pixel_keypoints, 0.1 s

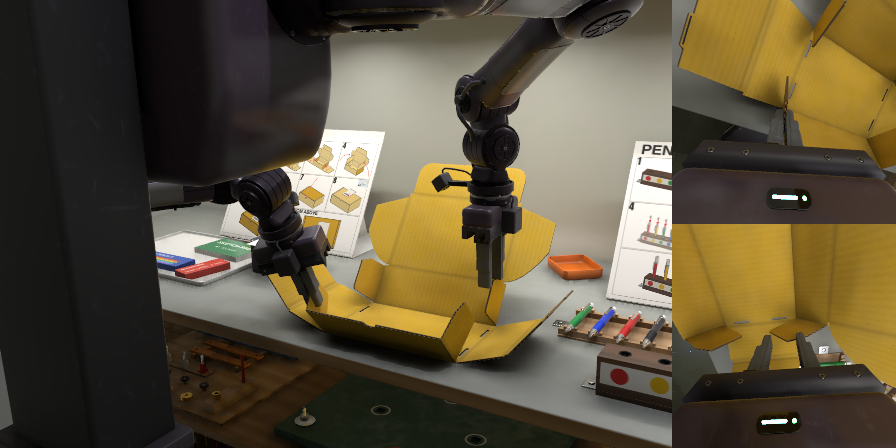R 245 82 1108, 6 96 26, 57 -24 78, 34. L -37 122 1148, 35 84 43, 91 -20 -35, 2. Base. Camera 1264, -5 -97 -25

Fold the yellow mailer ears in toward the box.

R653472500646588500658575497 L459510512488605505478607503 B500500500
